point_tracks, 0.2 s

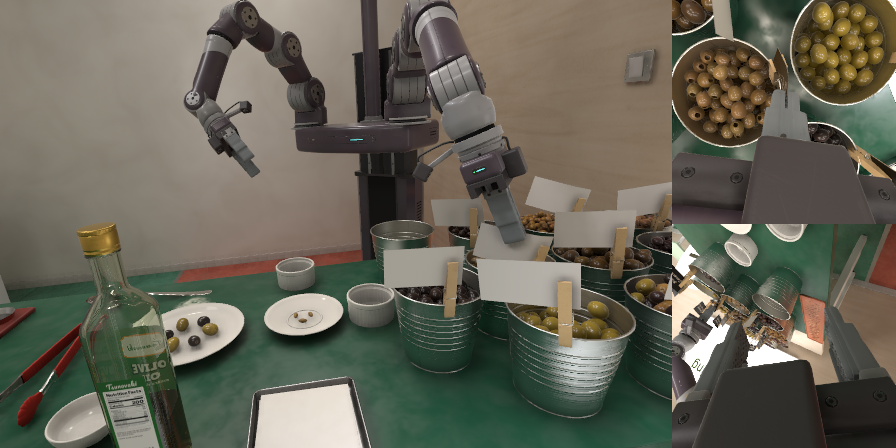R -214 -150 915, 64 73 -22, -3 31 95, 72. L 256 13 531, 40 91 9, -51 31 -80, 0. Camera 376, -7 -95 -29
0: (221.5, 130.3, 0.942)
1: (245.4, 153.8, 0.871)
2: (252.6, 171.1, 0.959)
10: (481.8, 154.8, 0.520)
11: (511.0, 234.1, 0.523)
12: (512.8, 229.5, 0.539)

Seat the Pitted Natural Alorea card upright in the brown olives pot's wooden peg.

0: (221.4, 130.3, 0.942)
1: (245.3, 153.8, 0.871)
2: (252.5, 171.1, 0.959)
10: (482.0, 153.9, 0.520)
11: (511.2, 233.2, 0.523)
12: (513.0, 228.7, 0.539)
